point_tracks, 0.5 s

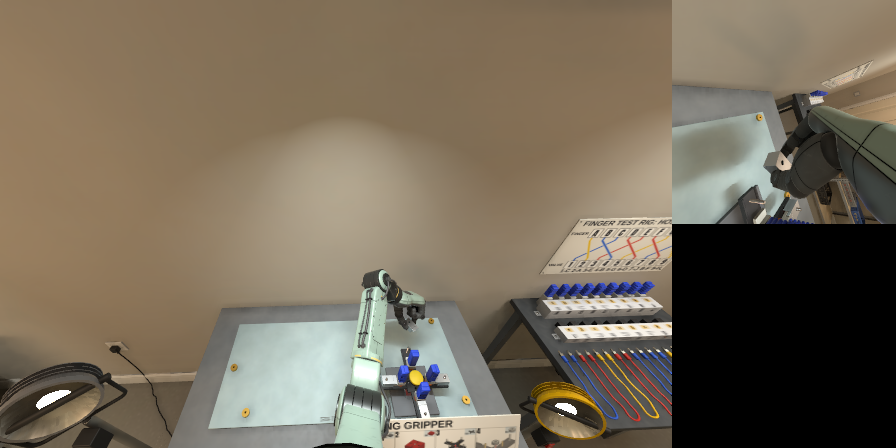R 271 359 886, 20 94 27, 87 -29 40, 10, tips 19 34 148, 21 73 150, 8 54 76, -13 52 68. Base. Camera 995, 0 -80 -60
0: (405.3, 292.8, 0.854)
1: (406.1, 323.2, 0.880)
2: (412.3, 319.5, 0.892)
3: (0.019, 0.034, 0.148)
4: (0.021, 0.073, 0.150)
5: (0.008, 0.054, 0.076)
6: (-0.013, 0.052, 0.068)
base: (0.000, 0.000, 0.000)

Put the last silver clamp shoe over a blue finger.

0: (410.3, 300.4, 0.823)
1: (407.2, 331.7, 0.848)
2: (412.7, 331.0, 0.850)
3: (0.021, 0.052, 0.143)
4: (0.024, 0.055, 0.144)
5: (0.008, 0.053, 0.076)
6: (-0.013, 0.051, 0.068)
